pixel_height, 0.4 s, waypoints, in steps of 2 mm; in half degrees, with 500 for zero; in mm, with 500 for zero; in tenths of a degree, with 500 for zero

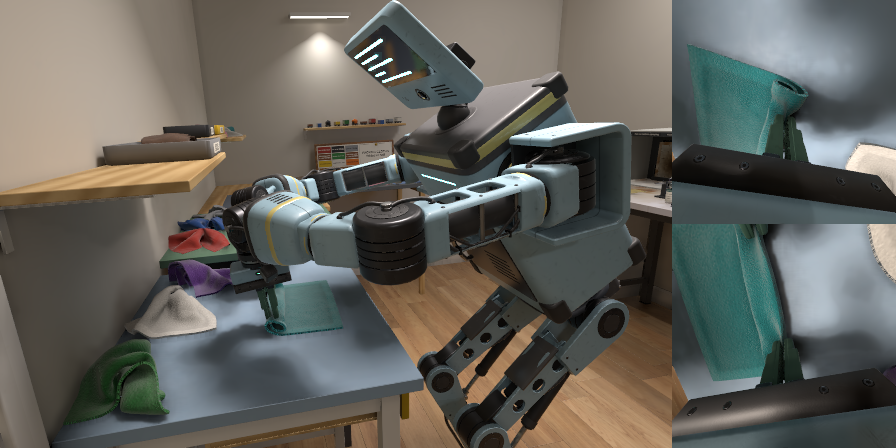R -181 373 879, 16 97 -20, -97 12 -19, 4. L -153 373 737, 10 99 13, -97 13 -20, 4. Base. Camera 1162, -1 25 97, 100 5 0

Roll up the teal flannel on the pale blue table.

R257283398497500513496 L257310398497500514496 B500500500
